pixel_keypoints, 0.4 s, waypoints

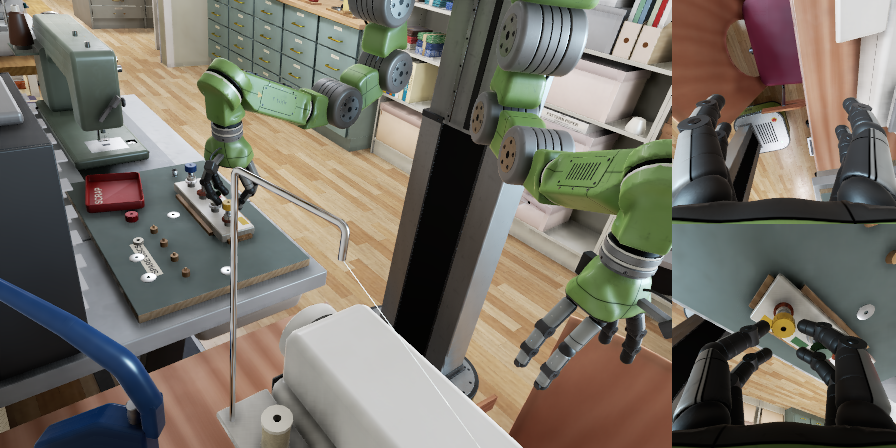R -222 -58 1056, -8 77 63, -97 -20 13, 30, tips 19 -23 146, 18 23 147, -18 23 146, -18 -23 146. L 313 172 643, -12 85 52, -92 11 -38, 126, tips 18 74 147, 18 -74 147, -18 -74 147, -18 74 147. Base. Camera 625, 12 -85 -52

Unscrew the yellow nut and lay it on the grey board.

R392386501406461501387456500t500504500i500495500m500495500r500504500 L775588500 B500500500
